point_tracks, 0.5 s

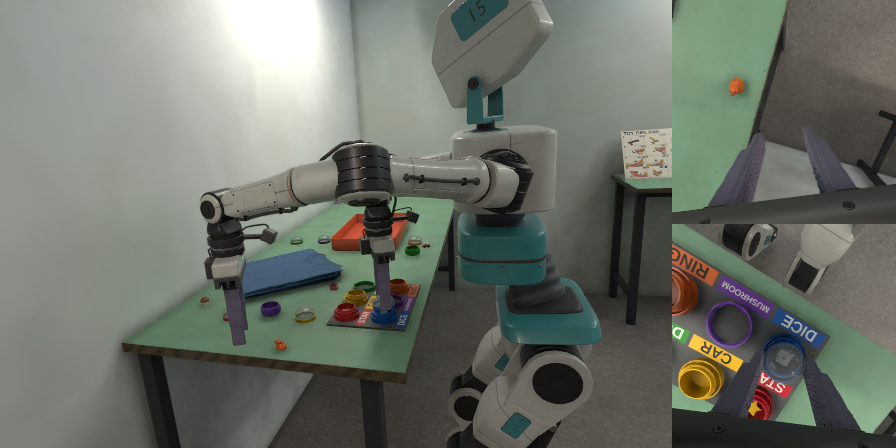R 114 182 1031, 9 97 24, 7 23 -97, 51. L -193 216 865, 9 97 23, 13 22 -97, 50. Base. Camera 485, -9 -97 -24
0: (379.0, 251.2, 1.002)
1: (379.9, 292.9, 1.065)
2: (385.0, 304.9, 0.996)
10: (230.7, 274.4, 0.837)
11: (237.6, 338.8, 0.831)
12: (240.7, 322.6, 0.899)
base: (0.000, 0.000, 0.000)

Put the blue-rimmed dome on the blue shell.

0: (379.4, 255.3, 1.004)
1: (379.7, 295.5, 1.074)
2: (385.9, 310.3, 0.991)
10: (230.8, 274.4, 0.837)
11: (237.7, 338.7, 0.831)
12: (240.8, 322.6, 0.899)
